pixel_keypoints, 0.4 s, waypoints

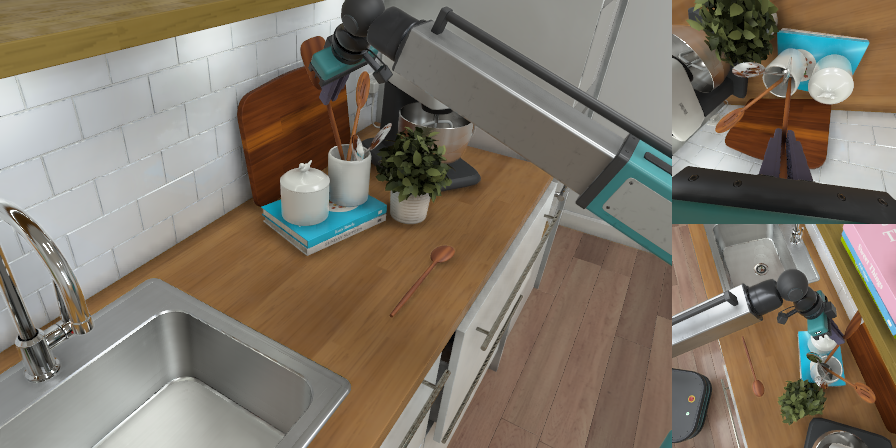R -15 -275 1101, -22 28 93, -80 49 -34, 10. Camera 692, 3 -84 -55

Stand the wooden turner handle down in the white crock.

R505269507496313505488319507
